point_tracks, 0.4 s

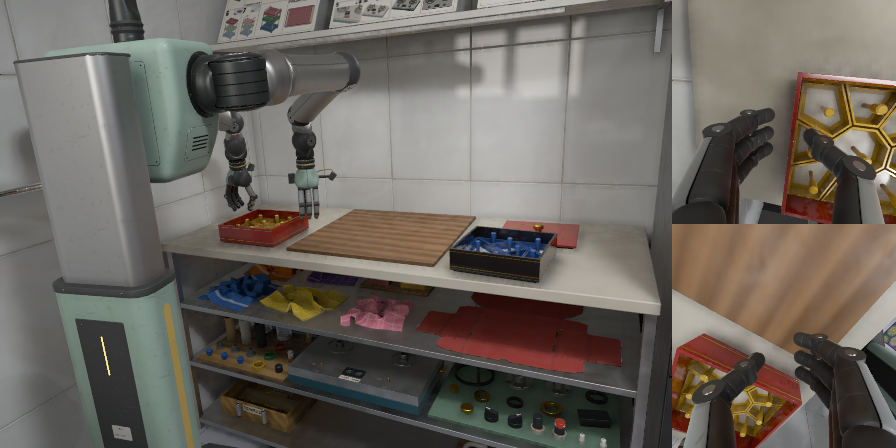R -89 -38 1606, 4 96 29, 14 28 -95, 33, tips 0 -31 145, 23 20 147, 0 19 147, -23 19 147. L -340 -69 1802, 2 88 48, 89 20 -40, 33, tips 0 32 145, 23 -19 147, 0 -19 147, -23 -19 147. Base. Camera 495, -7 -96 -27
0: (305.4, 175.0, 1.572)
1: (306.9, 209.3, 1.631)
2: (308.4, 213.5, 1.581)
3: (0.000, -0.031, 0.145)
4: (0.023, 0.020, 0.147)
5: (0.000, 0.019, 0.147)
6: (-0.023, 0.019, 0.147)
10: (237.8, 173.7, 1.744)
11: (247.7, 205.5, 1.791)
12: (235.8, 202.8, 1.813)
13: (0.000, 0.032, 0.145)
14: (0.023, -0.019, 0.147)
15: (0.000, -0.019, 0.147)
16: (-0.023, -0.019, 0.147)
base: (0.000, 0.000, 0.000)

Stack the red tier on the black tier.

0: (288.6, 175.6, 1.587)
1: (288.1, 210.6, 1.637)
2: (295.5, 212.6, 1.606)
3: (0.000, -0.023, 0.145)
4: (0.023, 0.017, 0.147)
5: (0.000, 0.017, 0.147)
6: (-0.023, 0.018, 0.146)
10: (237.8, 173.7, 1.744)
11: (246.5, 205.2, 1.793)
12: (236.9, 203.1, 1.811)
13: (0.000, 0.023, 0.145)
14: (0.023, -0.018, 0.146)
15: (0.000, -0.018, 0.146)
16: (-0.023, -0.018, 0.146)
base: (0.000, 0.000, -0.001)
